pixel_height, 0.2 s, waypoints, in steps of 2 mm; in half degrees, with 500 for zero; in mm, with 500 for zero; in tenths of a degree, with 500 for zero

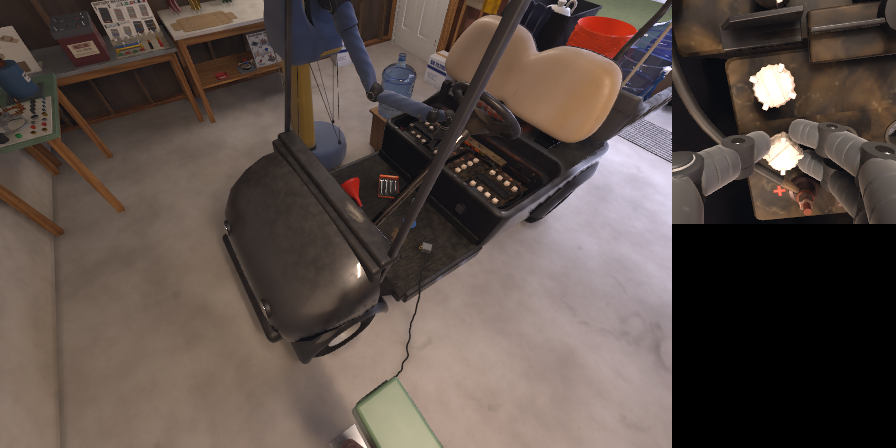R 701 1290 1573, 0 100 0, 93 0 36, 19, tips 0 -23 176, 15 14 175, -15 23 178. Base. Camera 1822, 0 81 59, 100 0 0

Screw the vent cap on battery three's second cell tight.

R435149266500521500483t500519492i500493497m500482493 B500500500
